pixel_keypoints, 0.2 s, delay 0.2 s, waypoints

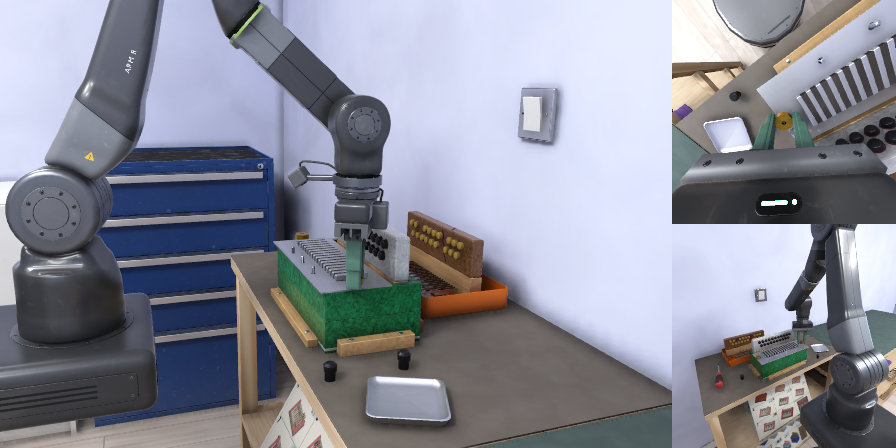R 28 78 865, -2 97 23, 17 -22 96, 24. Base. Camera 387, 1 -97 -23

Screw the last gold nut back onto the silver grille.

R520457500514579516522574485 B500499500
